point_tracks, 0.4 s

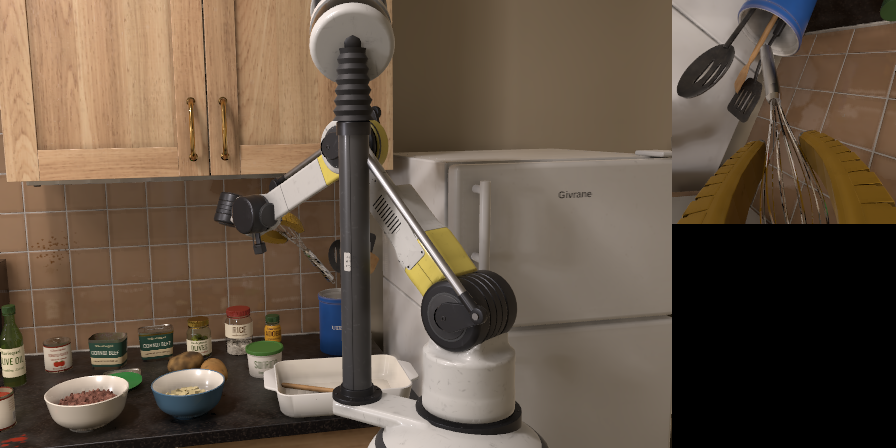R -118 24 1801, 49 22 84, -80 48 35, 36. Camera 625, -2 -99 -15
0: (265.1, 222.1, 1.700)
1: (299.2, 226.8, 1.791)
2: (283.0, 236.8, 1.810)

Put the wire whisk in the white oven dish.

0: (254.5, 223.4, 1.683)
1: (282.7, 234.3, 1.782)
2: (277.4, 239.5, 1.784)
